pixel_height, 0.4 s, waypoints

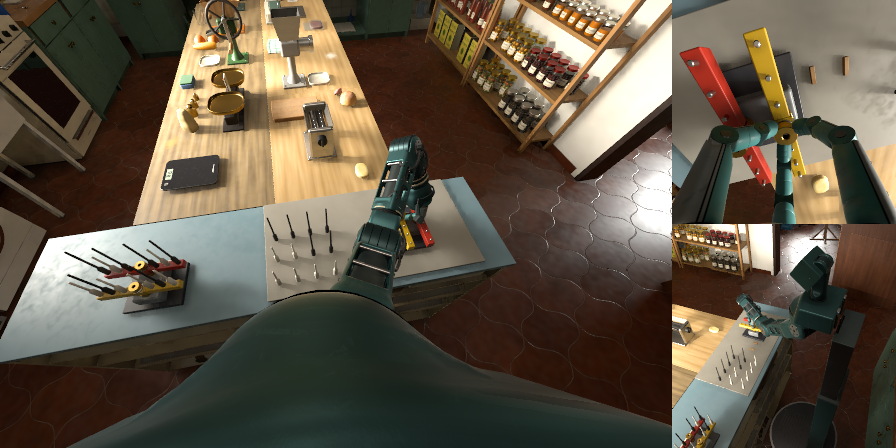R 213 658 450, -7 100 5, -83 -9 56, 21, tips 0 -17 151, 17 10 152, -16 9 152. Base. Camera 774, 0 85 53, 100 0 0

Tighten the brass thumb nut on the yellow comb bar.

R401213117500501500501t500499500i502500500m499500500 B500500500
